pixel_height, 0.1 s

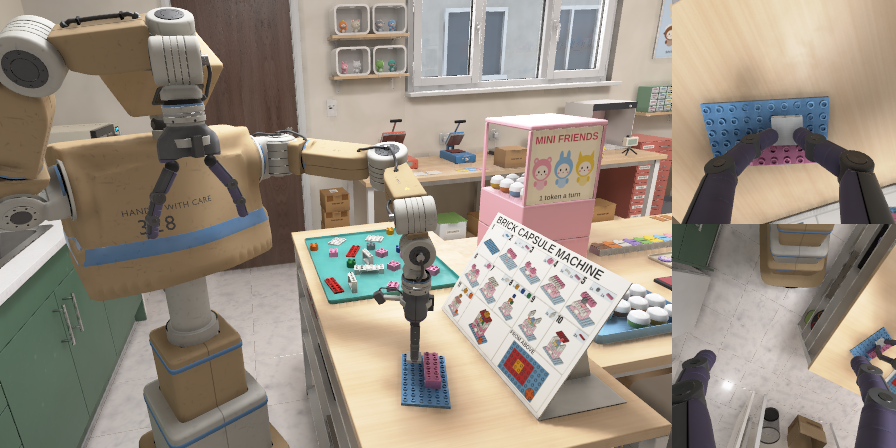R -225 210 660, 0 100 0, 79 0 61, 126, tips 0 -74 146, 0 74 147. L 143 571 799, -1 100 0, 17 0 99, 13, tips 0 17 147, 0 -13 148. Base. Camera 629, -1 33 94, 100 4 0

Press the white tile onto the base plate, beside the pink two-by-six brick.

R199218418500500500500 L415352058500499499487t500487495i500517492 B500500500
